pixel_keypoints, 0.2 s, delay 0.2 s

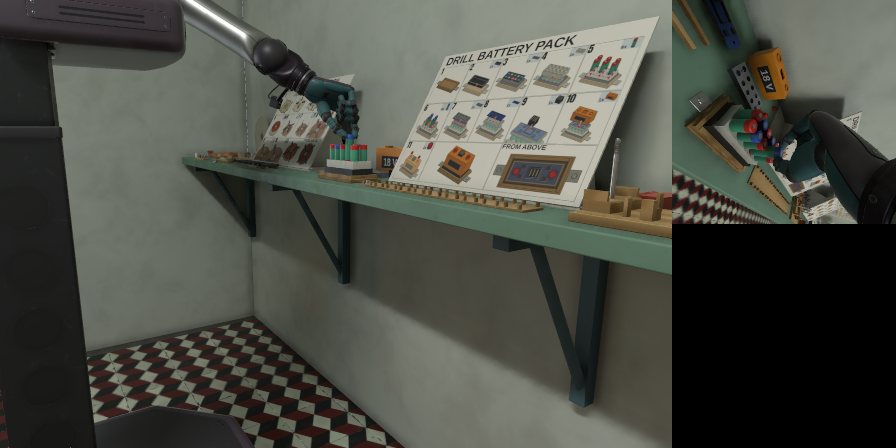R 28 -196 1015, 38 86 -35, 84 -16 52, 5, tips 15 33 124, 16 60 125, 7 45 63, -10 43 56, -22 41 51. Base. Camera 907, 0 -98 -19

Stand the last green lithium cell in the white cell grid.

R491309502508371503515370500t500504499i500496499m500500500r500500500l501499501 B500500500
